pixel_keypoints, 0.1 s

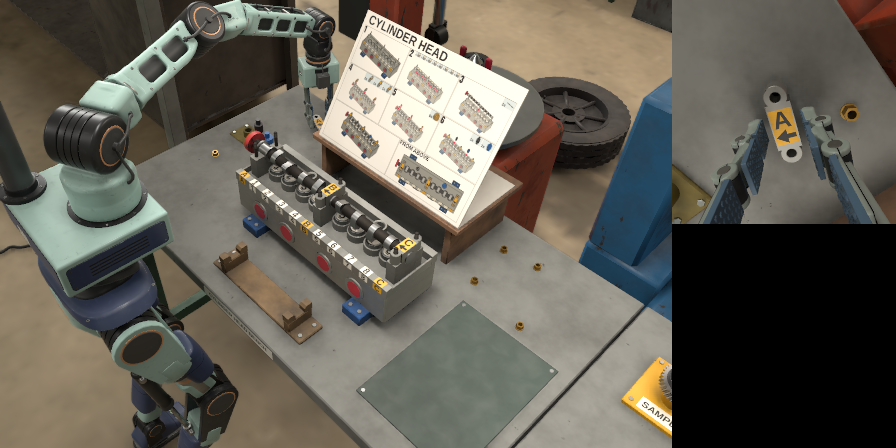R -46 -289 1808, 0 70 71, 95 -21 22, 36. Base. Camera 1120, 0 -70 -71

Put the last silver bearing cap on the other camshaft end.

R482286500479342502486341498
